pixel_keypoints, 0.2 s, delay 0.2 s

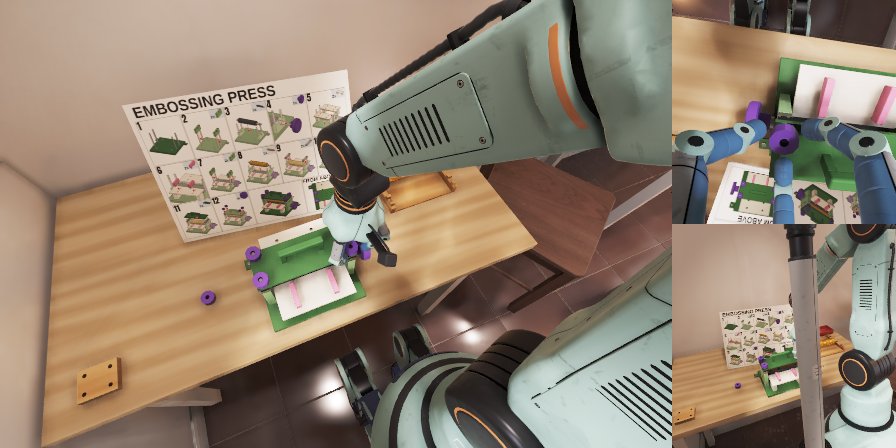R 27 38 563, 0 50 87, -100 -1 0, 37, tips 0 -26 146, 23 13 147, -23 13 147. Base. Head -22 60. Camera 642, 0 -50 -87

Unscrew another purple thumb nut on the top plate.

R517480509519539498507525516t500509500i492495500m509496500 B500500500 E500499
